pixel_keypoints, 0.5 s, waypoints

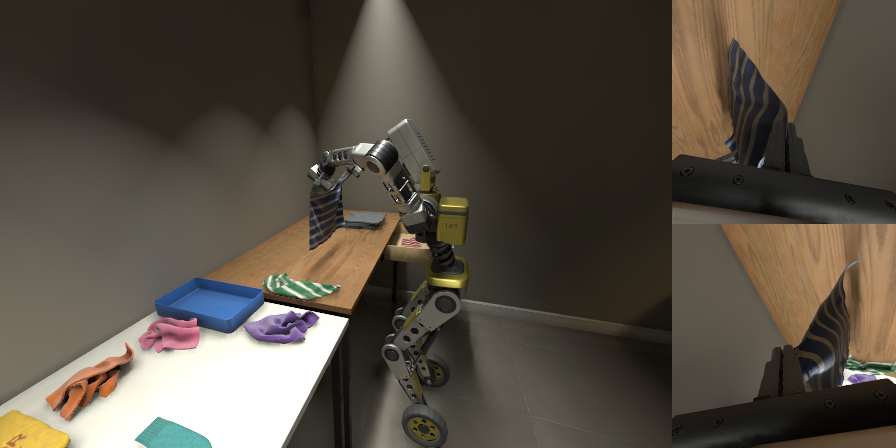R 30 -245 1585, -68 72 12, 69 69 -24, 2. L -100 -138 1251, -40 57 72, -76 -64 9, 2. Base. Camera 1430, -3 -96 -29

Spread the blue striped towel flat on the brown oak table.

R519411500504433499505435501 L487425500476451500478454500 B500500500
